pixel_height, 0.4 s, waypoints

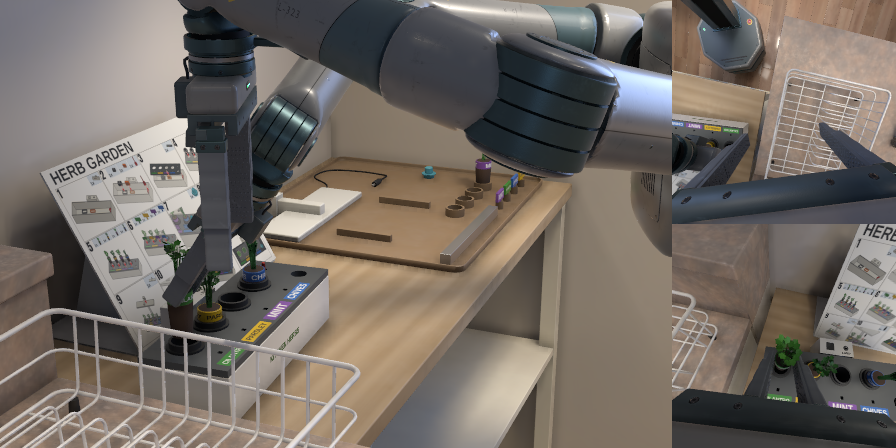R -205 529 1267, -52 83 19, 35 0 94, 33. L -112 366 1019, 0 100 0, -7 0 -100, 128. Base. Camera 697, -1 33 94, 100 2 0

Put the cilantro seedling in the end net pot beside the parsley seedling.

R187319124500500500496 L230232331500500500500 B500500500
